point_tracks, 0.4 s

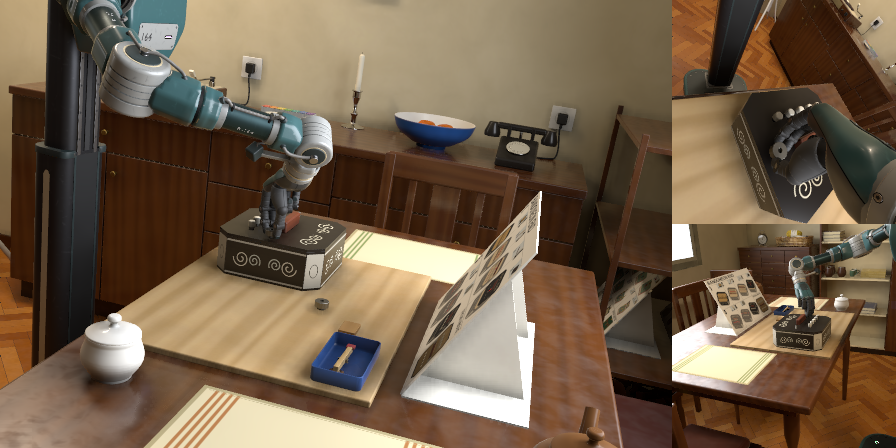R -123 9 1497, -13 95 27, -41 -30 86, 16, tips 14 28 124, 24 60 125, 6 57 125, -10 40 61, -21 40 55. Base. Camera 1321, 13 -95 -28
0: (278.9, 167.7, 1.466)
1: (274.9, 230.4, 1.482)
2: (268.8, 224.8, 1.513)
3: (0.014, 0.028, 0.124)
4: (0.024, 0.060, 0.125)
5: (0.006, 0.057, 0.125)
6: (-0.010, 0.040, 0.061)
7: (-0.021, 0.040, 0.055)
base: (0.000, 0.000, 0.000)

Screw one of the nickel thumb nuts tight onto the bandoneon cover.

0: (278.7, 167.9, 1.461)
1: (268.8, 228.9, 1.485)
2: (274.9, 226.9, 1.503)
3: (0.017, 0.046, 0.119)
4: (0.022, 0.049, 0.121)
5: (0.005, 0.048, 0.121)
6: (-0.010, 0.041, 0.057)
7: (-0.021, 0.041, 0.053)
